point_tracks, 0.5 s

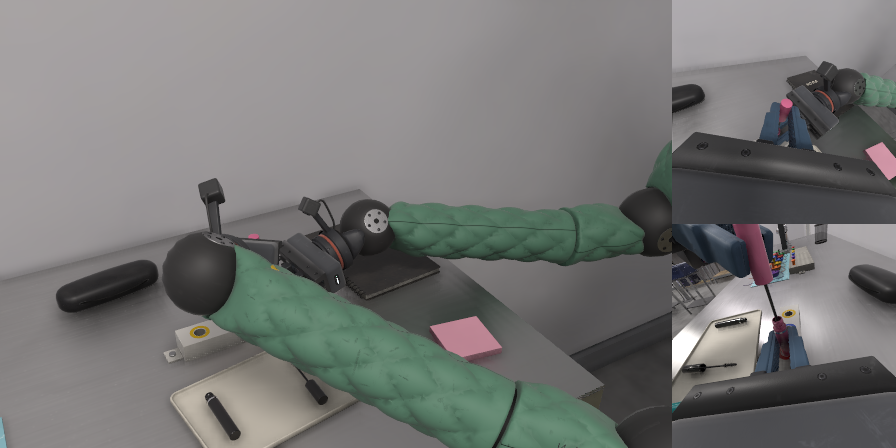R -114 111 1003, -79 51 -35, -58 -41 71, 14. L -114 33 949, 13 -10 99, 99 7 -12, 14. Camera 649, 0 -87 -50
0: (321.8, 256.5, 1.045)
1: (261.4, 305.9, 0.991)
2: (249.7, 294.4, 1.015)
10: (226.6, 260.1, 0.830)
11: (263.6, 247.9, 0.947)
12: (239.4, 246.1, 0.951)

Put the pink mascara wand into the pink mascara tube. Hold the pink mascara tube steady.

0: (321.7, 256.4, 1.045)
1: (260.4, 305.0, 0.993)
2: (250.3, 294.9, 1.014)
10: (227.6, 269.4, 0.837)
11: (262.6, 256.1, 0.954)
12: (241.8, 254.5, 0.957)
